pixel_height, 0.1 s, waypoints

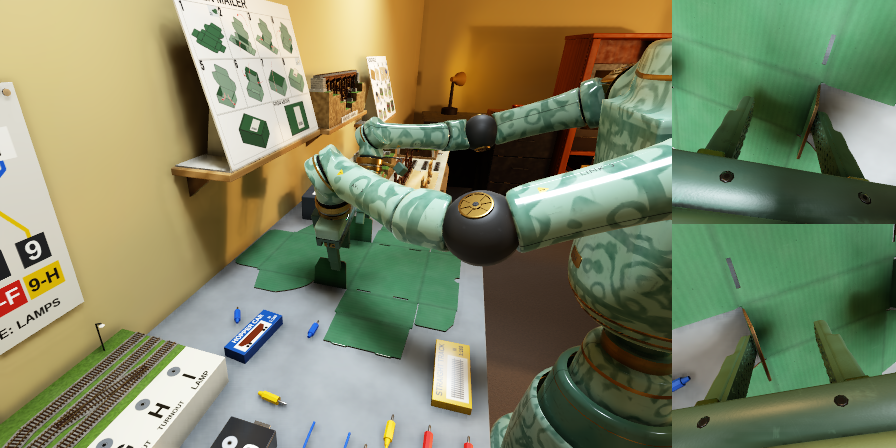R 72 386 876, -11 94 -33, -30 -35 -89, 56. L 13 388 697, 11 95 29, -31 31 -90, 55. Base. Camera 465, 0 42 91, 100 -1 0

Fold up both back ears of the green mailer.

R359226068486500505491 L344250066515500495491 B500500500
